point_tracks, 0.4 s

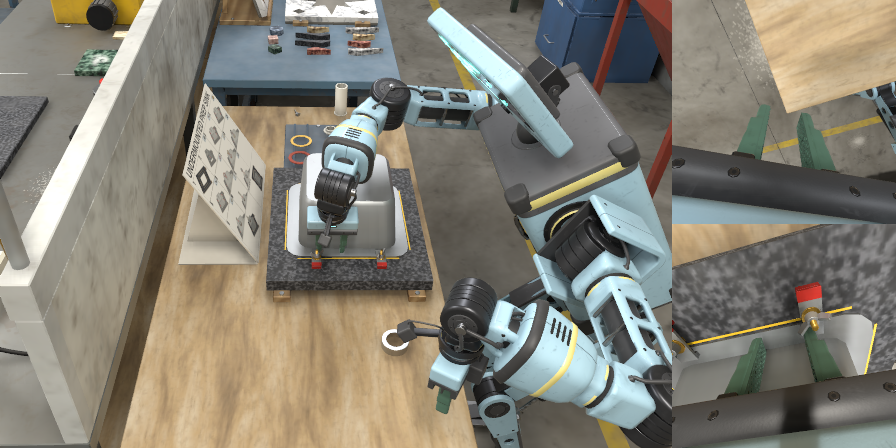R -12 53 1507, -5 62 78, -100 -1 -5, 42. L 184 284 1062, -4 77 64, 50 -54 68, 31. Base. Camera 1076, 3 -77 -63
0: (331.9, 213.0, 1.413)
1: (343.0, 245.7, 1.508)
2: (316.3, 245.4, 1.505)
10: (458.3, 348.3, 0.986)
11: (452.6, 384.6, 1.079)
12: (440.9, 407.0, 1.045)
base: (0.000, 0.000, 0.000)

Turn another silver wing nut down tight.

0: (335.2, 222.7, 1.387)
1: (346.4, 255.3, 1.482)
2: (319.6, 255.2, 1.479)
10: (458.7, 348.0, 0.986)
11: (453.0, 384.4, 1.079)
12: (441.2, 406.7, 1.045)
